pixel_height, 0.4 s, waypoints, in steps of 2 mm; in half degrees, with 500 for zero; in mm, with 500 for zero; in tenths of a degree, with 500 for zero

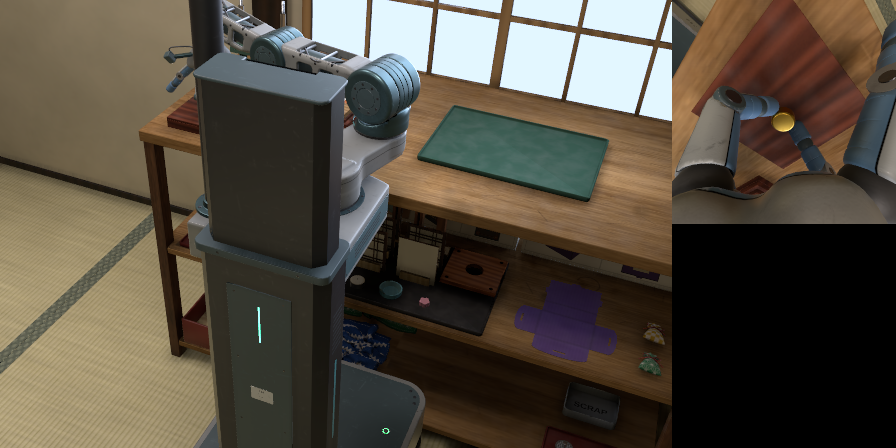R -279 911 1756, 0 100 0, 38 0 92, 23, tips 0 -21 155, 121 0 141, 0 21 155, -121 0 141. Base. Camera 1737, 2 59 81, 100 -3 0

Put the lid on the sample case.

R212096421500500500484t500511495i489500508m500482491r511500508
